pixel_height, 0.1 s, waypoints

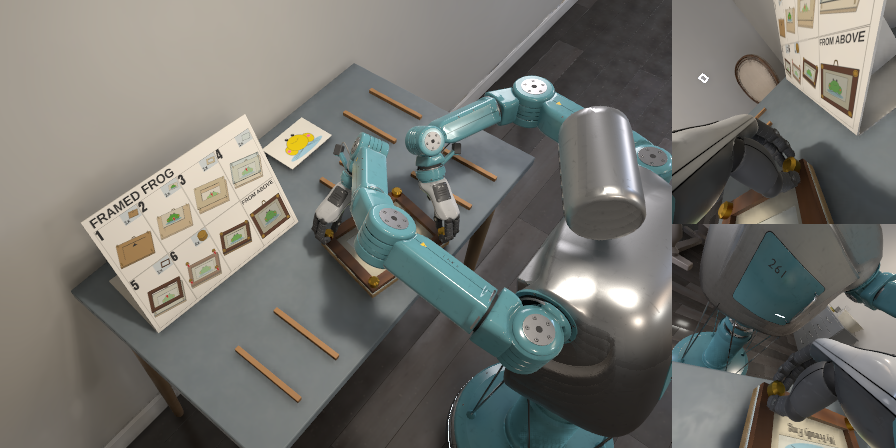R 238 1179 861, 2 100 -7, 33 -7 -94, 17, tips 15 30 124, 24 63 125, 6 62 124. L -26 1179 857, -5 100 -5, 65 7 76, 17, tips 15 -31 124, 24 -63 125, 6 -62 125. Base. Camera 1234, -1 80 60, 100 1 0

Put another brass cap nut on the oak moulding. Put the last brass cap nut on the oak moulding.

R441230053500500500486t501509498i499494498m500498499 L328232053500500500486t502491498i498504498m500506498 B500500500
